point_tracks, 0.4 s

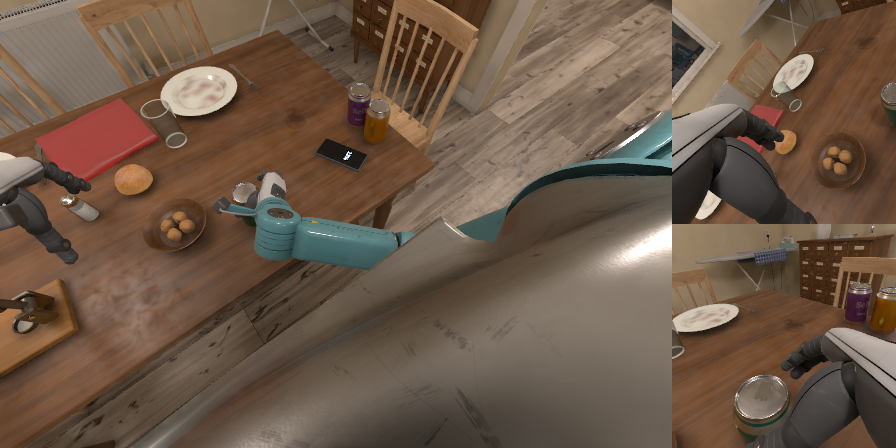R -187 -63 630, -65 9 76, 39 -81 43, 85, tips 15 -3 124, 21 97 126, 4 98 125. L -370 -8 398, 0 47 88, 29 84 -45, 96, tips 15 12 123, 21 -106 124, 4 -106 125. Camera 646, 0 -47 -88
0: (277.7, 184.7, 0.539)
1: (238.2, 213.7, 0.608)
2: (262.9, 177.2, 0.653)
3: (0.015, -0.003, 0.124)
4: (0.021, 0.097, 0.126)
5: (0.004, 0.098, 0.125)
10: (-22.7, 160.5, 0.292)
11: (66.9, 254.1, 0.372)
12: (77.2, 185.1, 0.424)
13: (0.015, 0.012, 0.123)
14: (0.021, -0.106, 0.124)
15: (0.004, -0.106, 0.125)

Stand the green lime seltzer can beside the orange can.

0: (274.7, 190.6, 0.565)
1: (237.1, 218.0, 0.633)
2: (260.6, 182.5, 0.678)
4: (0.021, 0.097, 0.125)
5: (0.004, 0.097, 0.125)
10: (-23.3, 160.6, 0.292)
11: (66.6, 254.2, 0.372)
12: (77.0, 185.1, 0.424)
